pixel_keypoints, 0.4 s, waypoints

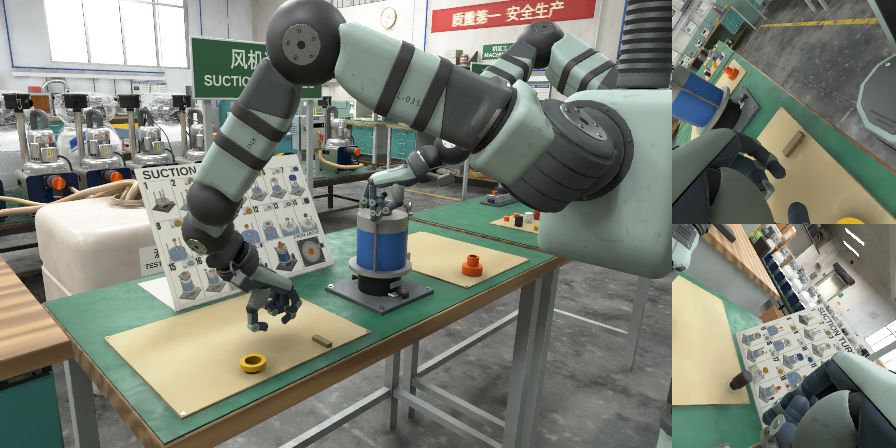R 74 -15 967, -31 91 29, -95 -32 2, 0, tips 18 37 67, 15 38 104, 5 37 62, -8 34 56. L -97 163 776, -2 96 26, -75 16 -64, 15, tips 14 -20 90, 14 -59 92, 6 -37 63, -8 -34 55. Base. Camera 416, 1 -97 -26

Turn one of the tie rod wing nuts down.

R554400504539488504530484504t500500500i499505501m500500500r500499500 L435545499426658497448647501t500500500i500499501m500500499r500500500 B500500500
